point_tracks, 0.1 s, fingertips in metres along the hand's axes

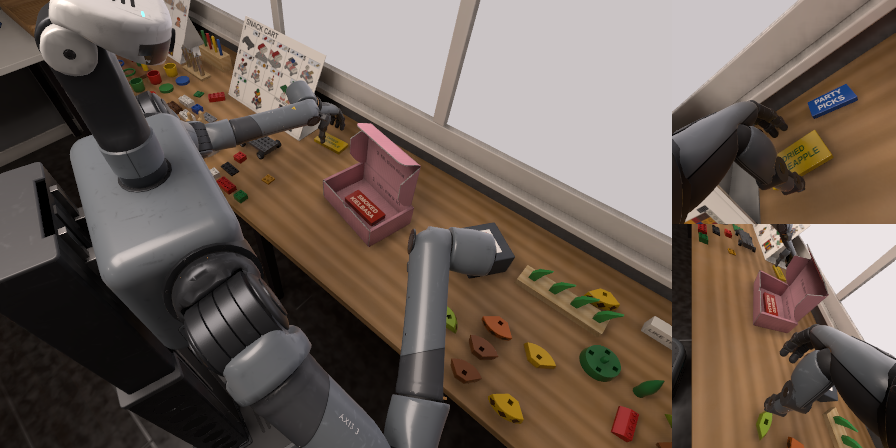R 200 99 843, 2 67 74, -4 -74 67, 67, tips 17 5 124, 27 88 125, 6 89 125, -16 89 121. L -16 -318 1335, 5 62 78, -63 63 -46, 74, tips 17 -1 124, 28 -92 125, 6 -92 124, -17 -91 121. Base. Camera 1710, 0 -62 -79
0: (436.3, 232.4, 0.754)
1: (430.5, 285.0, 0.814)
2: (422.7, 252.5, 0.872)
3 thumb: (0.017, 0.005, 0.124)
4 index: (0.027, 0.088, 0.125)
5 middle: (0.006, 0.089, 0.125)
6 ring: (-0.016, 0.089, 0.121)
10: (327.9, 101.4, 1.241)
11: (321.5, 138.6, 1.313)
12: (338.7, 124.3, 1.356)
13 thumb: (0.017, -0.001, 0.124)
14 index: (0.028, -0.092, 0.125)
15 middle: (0.006, -0.092, 0.124)
16 ring: (-0.017, -0.091, 0.121)
base: (0.000, 0.000, 0.000)

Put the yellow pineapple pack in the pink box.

0: (436.3, 232.4, 0.754)
1: (430.5, 285.1, 0.814)
2: (422.7, 252.5, 0.872)
4 index: (0.028, 0.089, 0.125)
10: (328.1, 108.7, 1.262)
11: (321.9, 144.9, 1.335)
12: (338.7, 130.7, 1.378)
13 thumb: (0.017, -0.003, 0.124)
base: (0.000, 0.000, -0.001)
